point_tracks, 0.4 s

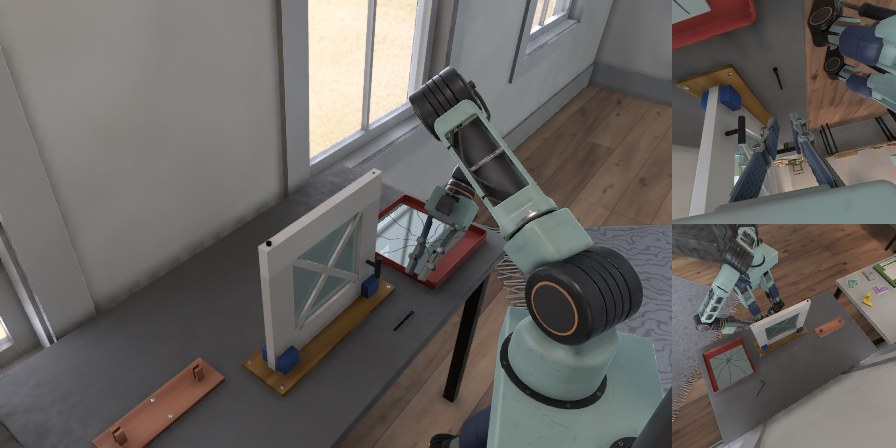R 183 98 1189, -48 88 -1, 77 41 -49, 20. Base. Camera 934, 2 -79 -61
0: (443.7, 219.8, 1.189)
1: (410.1, 263.5, 1.199)
2: (425.6, 271.8, 1.179)
base: (0.000, 0.000, 0.000)

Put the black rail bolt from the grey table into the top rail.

0: (442.9, 247.4, 1.249)
1: (409.8, 288.1, 1.251)
2: (424.5, 296.5, 1.230)
